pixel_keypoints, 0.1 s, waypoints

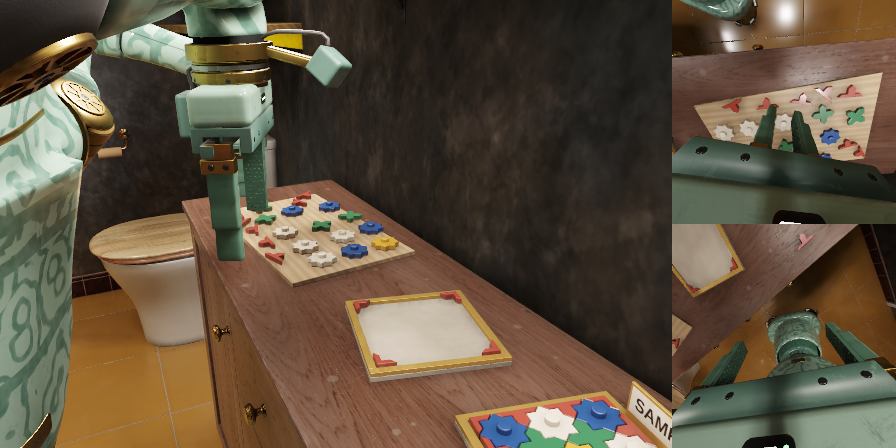R -82 -5 488, 3 93 36, -4 36 -93, 110. L -169 -68 1012, 2 93 36, -10 -35 93, 23. Base. Camera 1169, -3 -93 -36

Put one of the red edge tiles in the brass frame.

R396288500 L402378542408464540407473541 B500500499
